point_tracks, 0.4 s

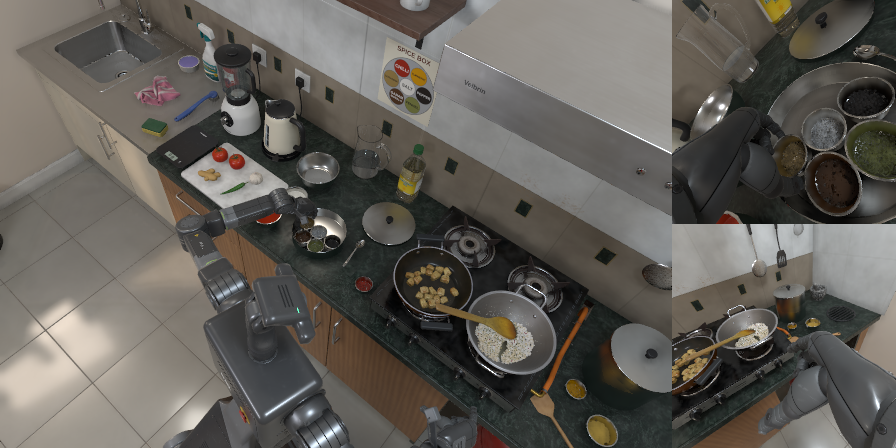R 266 436 1121, -4 -14 99, 100 2 4, 72, tips 15 -12 123, 15 105 124, 6 44 75, -10 40 66, -22 39 60. L -113 -8 1821, -5 60 80, -72 54 -45, 42, tips 15 -8 124, 15 -85 126, 6 -44 71, -10 -41 62, -22 -40 56. Base. Camera 1499, 5 -60 -80
0: (464.2, 439.1, 1.002)
1: (429.0, 408.9, 1.119)
2: (467.7, 409.0, 1.123)
3: (0.015, -0.012, 0.123)
4: (0.015, 0.105, 0.124)
5: (0.006, 0.044, 0.075)
6: (-0.010, 0.040, 0.066)
7: (-0.022, 0.039, 0.060)
10: (305.3, 200.9, 1.725)
11: (299.3, 225.3, 1.807)
12: (311.3, 216.6, 1.834)
13: (0.015, -0.008, 0.124)
14: (0.015, -0.085, 0.126)
15: (0.006, -0.044, 0.071)
16: (-0.010, -0.041, 0.062)
17: (-0.022, -0.040, 0.056)
base: (0.000, 0.000, 0.000)

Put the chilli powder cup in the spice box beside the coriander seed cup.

0: (464.1, 439.2, 1.002)
1: (428.9, 409.0, 1.118)
2: (467.7, 409.1, 1.123)
4: (0.015, 0.106, 0.124)
6: (-0.010, 0.041, 0.066)
7: (-0.021, 0.039, 0.060)
10: (308.1, 196.0, 1.685)
11: (301.7, 221.2, 1.767)
12: (314.1, 212.4, 1.794)
15: (0.006, -0.044, 0.074)
16: (-0.010, -0.041, 0.066)
17: (-0.022, -0.040, 0.059)
